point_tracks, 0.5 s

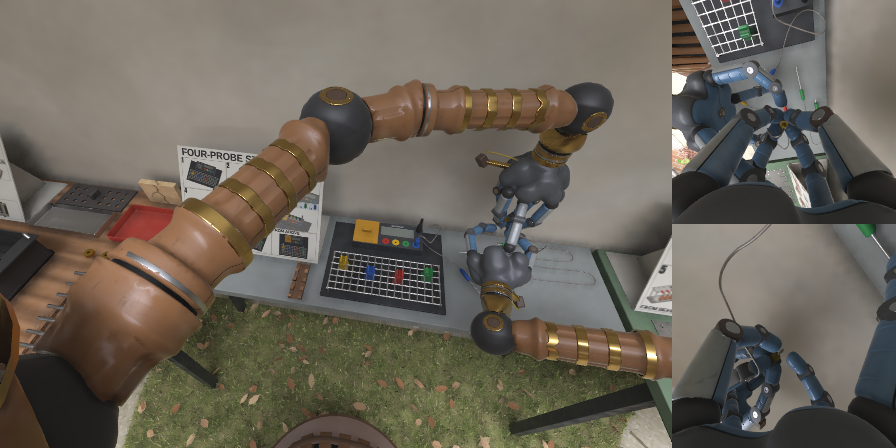R 410 10 755, 37 -71 60, -93 -29 24, 17, tips 0 -18 163, 145 0 157, 0 18 163, -137 0 165. L 409 -12 723, 1 63 77, -39 -71 59, 6, tips 0 13 179, 13 0 180, 0 -13 179, -13 0 180. Base. Camera 769, 0 -64 -77
0: (497.1, 265.2, 0.683)
1: (507.6, 229.3, 0.750)
2: (491.9, 225.0, 0.759)
3: (0.000, -0.018, 0.163)
4: (0.145, 0.000, 0.157)
5: (0.000, 0.018, 0.163)
6: (-0.137, 0.000, 0.165)
10: (531.3, 180.6, 0.630)
11: (502.4, 214.1, 0.730)
12: (510.5, 221.8, 0.715)
13: (0.000, 0.013, 0.179)
14: (0.013, 0.000, 0.180)
15: (0.000, -0.013, 0.179)
16: (-0.013, 0.000, 0.180)
base: (0.000, 0.000, 0.000)

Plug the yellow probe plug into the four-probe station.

0: (494.8, 278.1, 0.670)
1: (505.7, 240.3, 0.737)
2: (489.9, 235.8, 0.746)
4: (0.146, 0.000, 0.157)
6: (-0.148, 0.000, 0.155)
10: (537.3, 171.7, 0.612)
11: (507.7, 208.3, 0.710)
12: (514.1, 214.2, 0.699)
13: (0.000, -0.005, 0.168)
14: (-0.015, 0.000, 0.161)
15: (0.000, 0.015, 0.161)
16: (0.015, 0.000, 0.161)
